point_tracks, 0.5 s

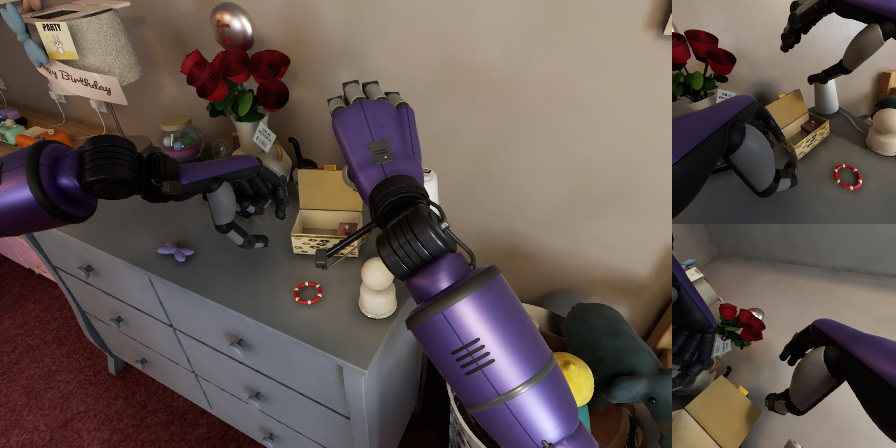R 29 -161 838, -6 -17 98, -24 -95 -18, 90, tips 26 24 218, 37 140 220, 7 140 219, -22 141 213, -48 144 191. L -136 8 906, 49 70 52, -47 71 -52, 30, tips 27 -40 205, 29 -117 199, 11 -76 129, -17 -71 116, -37 -68 104. Camera 644, -6 -79 -61
0: (356.3, 141.4, 0.720)
1: (355.8, 169.3, 0.848)
2: (343.1, 115.2, 0.828)
3: (0.026, 0.024, 0.218)
4: (0.037, 0.140, 0.220)
5: (0.007, 0.140, 0.219)
6: (-0.022, 0.141, 0.213)
7: (-0.048, 0.144, 0.191)
10: (238.7, 185.4, 0.844)
11: (266.2, 235.0, 0.893)
12: (278.7, 218.5, 0.919)
13: (0.027, -0.040, 0.205)
14: (0.029, -0.117, 0.199)
15: (0.011, -0.076, 0.129)
16: (-0.017, -0.071, 0.116)
17: (-0.037, -0.068, 0.104)

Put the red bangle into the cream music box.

0: (422.7, 102.4, 0.674)
1: (408.6, 146.8, 0.796)
2: (392.1, 90.8, 0.789)
4: (0.036, 0.140, 0.219)
10: (261.2, 194.0, 0.802)
11: (280.0, 245.0, 0.862)
12: (291.9, 236.1, 0.873)
13: (0.029, -0.053, 0.196)
14: (0.030, -0.105, 0.198)
15: (0.011, -0.076, 0.130)
17: (-0.037, -0.069, 0.104)
